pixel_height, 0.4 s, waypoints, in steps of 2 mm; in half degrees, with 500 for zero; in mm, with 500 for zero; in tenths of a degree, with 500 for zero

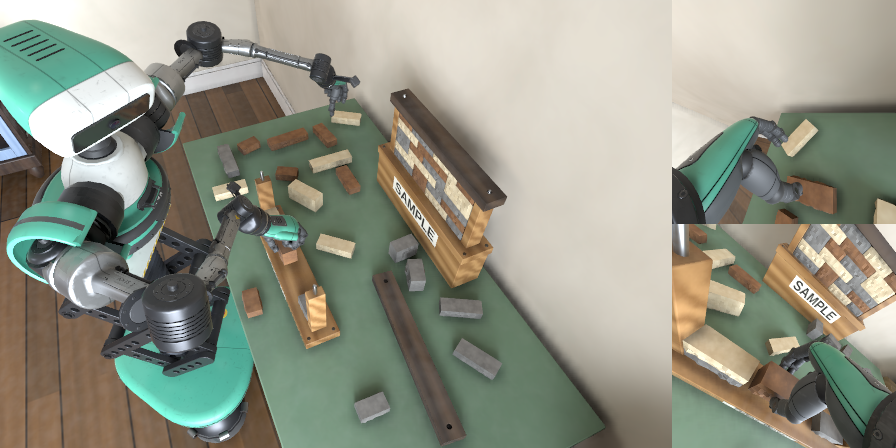R -132 945 697, -1 100 0, 91 1 40, 38, tips 15 20 124, 23 73 125, 6 73 125, -10 42 56, -22 42 51. L 2 913 1245, -4 100 1, -39 -1 -92, 64, tips 15 -7 124, 24 -86 125, 6 -87 126, -10 -40 66, -21 -39 59. Base. Camera 1837, 0 78 63, 100 0 0

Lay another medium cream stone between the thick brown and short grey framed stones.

R285243447500500500485t503538486i498479494m500482493r500500500l501500500 L344099446500479496500t500500500i500500500m500500500r500500500l500500500 B500500500
